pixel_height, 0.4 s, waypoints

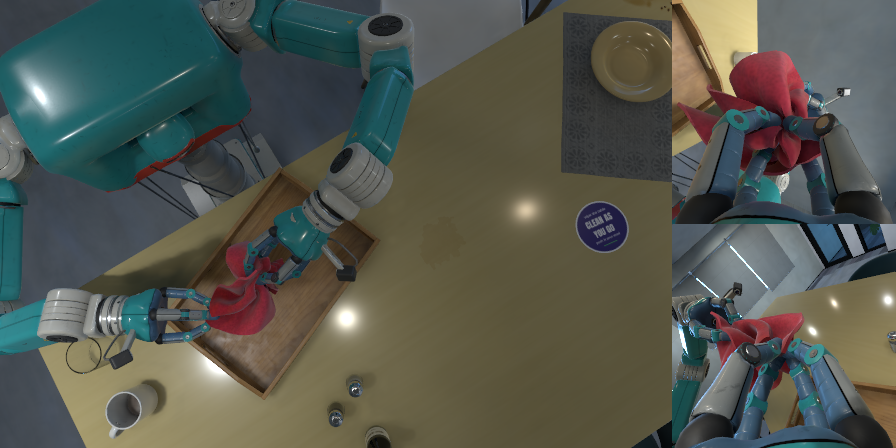R -200 693 -34, 100 8 0, -8 99 -8, 5, tips 0 -8 125, 4 0 122, 0 11 128, -6 0 124. L -122 670 28, -69 40 -61, 25 -65 -71, 9, tips 0 8 121, 13 0 119, 0 -14 122, -14 0 123. Camera 1106, -1 99 15, 100 1 0

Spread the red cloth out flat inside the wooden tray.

R209316417466499504495t500531475i466500466m500452455r539500462 L259279432500495501491t500477482i471500478m500535472r536500470
